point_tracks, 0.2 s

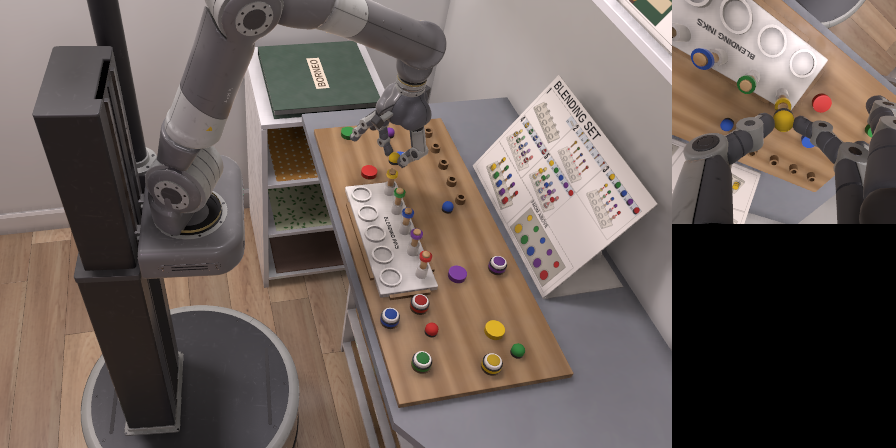R 133 -157 1453, -9 66 75, -68 -59 44, 20, tips 0 -23 176, 30 99 175, 0 20 178, -30 100 175. Base. Camera 1098, 7 -68 -73
0: (404.2, 108.9, 1.363)
1: (401.6, 156.7, 1.444)
2: (388.6, 146.8, 1.462)
3: (0.000, -0.023, 0.176)
4: (0.030, 0.099, 0.175)
5: (0.000, 0.020, 0.178)
6: (-0.030, 0.100, 0.175)
base: (0.000, 0.000, 0.000)

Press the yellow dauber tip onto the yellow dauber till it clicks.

0: (404.9, 109.7, 1.365)
1: (399.6, 155.6, 1.449)
2: (391.5, 149.4, 1.460)
3: (0.000, -0.014, 0.172)
5: (0.000, 0.006, 0.173)
